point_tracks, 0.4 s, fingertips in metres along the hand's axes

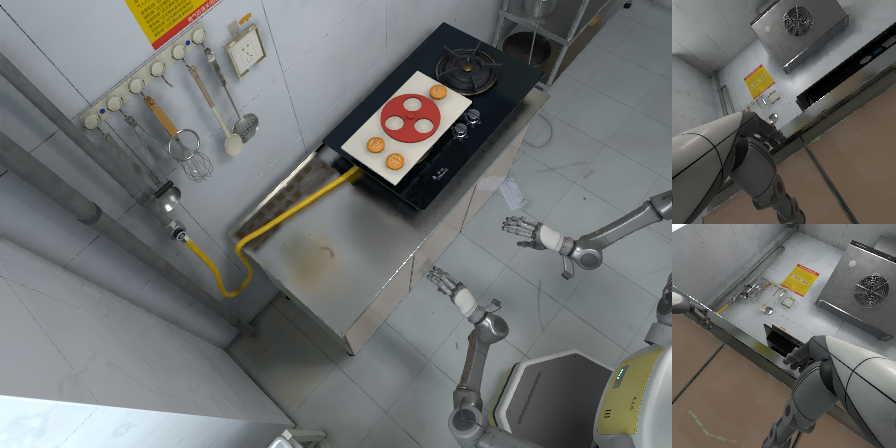R 605 42 1535, -66 -6 75, -60 -56 -57, 104, tips 9 -10 133, 25 112 135, 6 113 135, -11 113 131. L 349 191 1530, -65 -37 66, 38 60 70, 98, tips 9 6 134, 25 -108 136, 6 -109 135, -11 -109 131. Base. Camera 1953, -11 -42 -90
0: (548.4, 238.2, 1.446)
1: (519.2, 245.0, 1.571)
2: (505.7, 225.2, 1.500)
3 thumb: (0.009, -0.010, 0.133)
4 index: (0.025, 0.112, 0.135)
5 middle: (0.006, 0.113, 0.135)
6 ring: (-0.011, 0.113, 0.131)
10: (467.8, 296.2, 1.450)
11: (441.6, 288.0, 1.571)
12: (434.1, 270.1, 1.488)
13 thumb: (0.009, 0.006, 0.134)
14 index: (0.025, -0.108, 0.136)
15 middle: (0.006, -0.109, 0.135)
16 ring: (-0.011, -0.109, 0.131)
base: (0.000, 0.000, 0.000)

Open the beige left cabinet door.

0: (548.4, 238.2, 1.446)
1: (519.2, 245.0, 1.571)
2: (505.7, 225.3, 1.500)
5 middle: (0.007, 0.113, 0.135)
10: (448.5, 285.2, 1.489)
11: (421.7, 273.9, 1.600)
12: (417.5, 259.1, 1.514)
13 thumb: (0.010, -0.001, 0.135)
14 index: (0.025, -0.104, 0.135)
15 middle: (0.006, -0.103, 0.135)
16 ring: (-0.011, -0.105, 0.131)
